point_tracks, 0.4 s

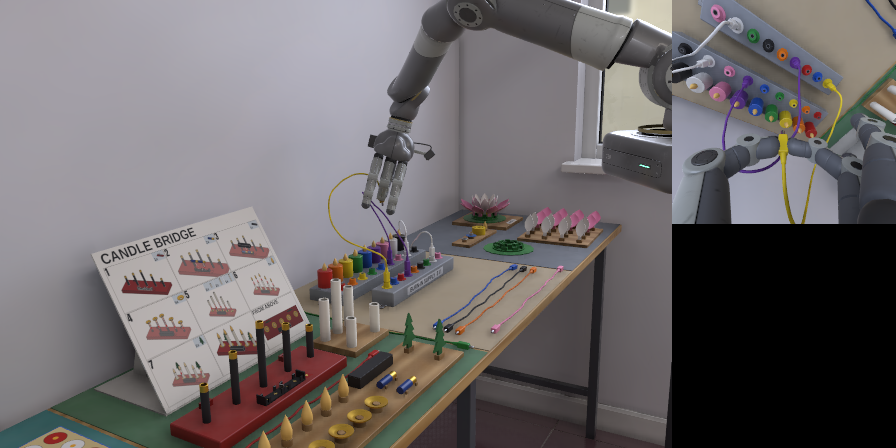R 114 -63 1724, -23 96 18, -12 16 -98, 5, tips 0 -16 157, 30 95 176, 0 12 159, -30 95 176. Base. Camera 570, -4 -97 -23
0: (391.7, 151.8, 1.702)
1: (380.3, 197.5, 1.737)
2: (379.8, 198.8, 1.712)
3: (0.000, -0.016, 0.157)
4: (0.030, 0.095, 0.176)
5: (0.000, 0.012, 0.159)
6: (-0.030, 0.095, 0.176)
base: (0.000, 0.000, 0.000)

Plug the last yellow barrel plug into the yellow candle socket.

0: (375.2, 179.7, 1.672)
1: (360.3, 223.8, 1.713)
2: (358.5, 225.3, 1.694)
3: (0.000, 0.002, 0.145)
5: (0.000, -0.017, 0.137)
